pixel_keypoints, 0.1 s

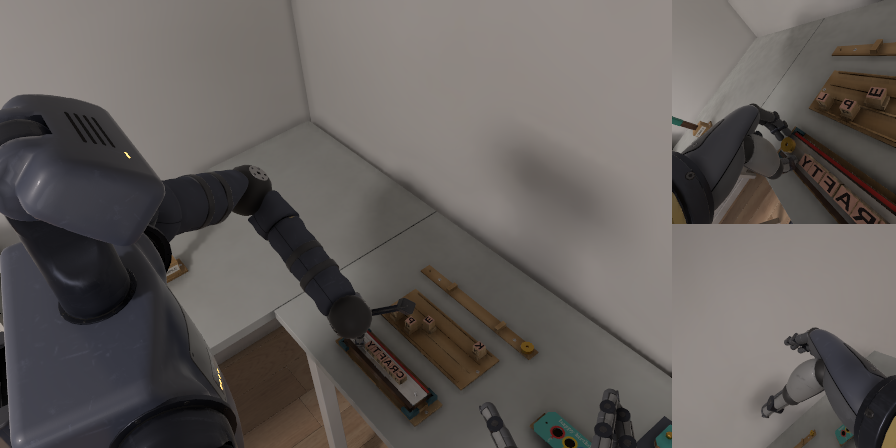R 212 184 618, 8 -70 71, 95 -16 -28, 96, tips 15 -12 123, 21 106 124, 4 106 125, -13 107 122, -28 104 102. L 43 219 1264, 10 70 71, 16 69 -71, 32, tips 15 -23 124, 24 -70 125, 7 -70 126, -10 -40 66, -21 -39 59. Camera 1878, -12 -73 -67

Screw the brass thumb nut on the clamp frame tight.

R733907500 L515604500522671503517646497t500496500i500505500m500506500r500500499l500500500
